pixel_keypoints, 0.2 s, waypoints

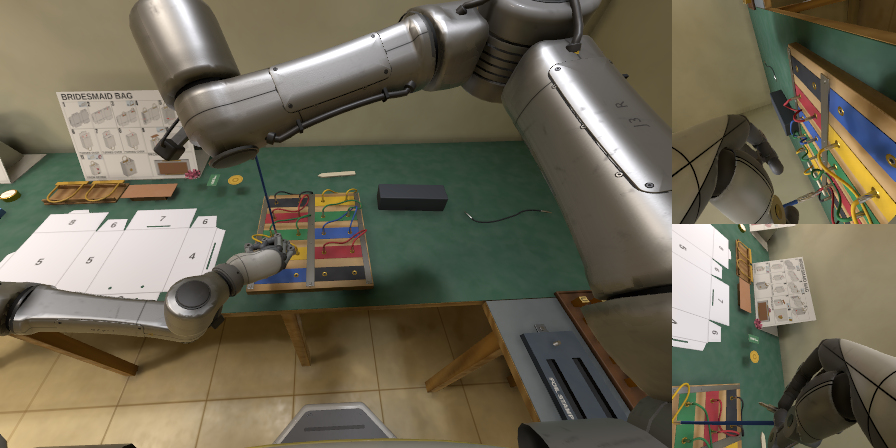R -167 -134 475, 31 33 89, -74 -50 44, 0, tips 18 43 122, 19 59 123, 7 49 68, -11 46 60. L -161 48 630, -14 -44 89, -99 11 -10, 23, tips 15 -23 123, 17 -78 124, 6 -47 80, -11 -44 71. Base. Head -2 49. Camera 628, 0 -66 -75

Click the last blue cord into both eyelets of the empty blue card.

R358318500t500510496i501491496m500500500r500500500 L429572503427528503442526502t501498500i500502500m500500500r500500500 B500500500
